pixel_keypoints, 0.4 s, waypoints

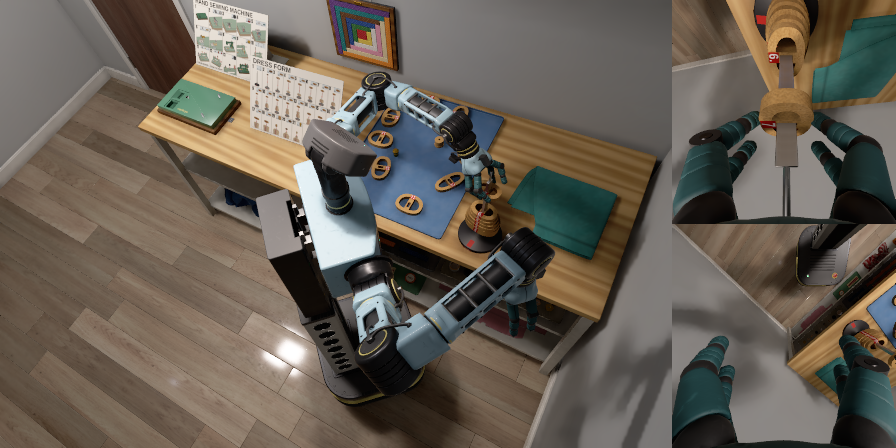R 364 159 1028, 16 50 85, -25 -82 52, 112, tips 19 -66 131, 19 66 131, -19 66 131, -19 -66 131. L 445 -102 1407, 55 72 42, 67 -68 28, 48, tips 19 34 131, 19 -30 131, -19 -39 131, -19 40 131. Base. Camera 1504, -16 -50 -85

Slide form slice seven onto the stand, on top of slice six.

R679577500 L632424551654461548644478551t500490498i500515497m500499500r500500500 B500500500
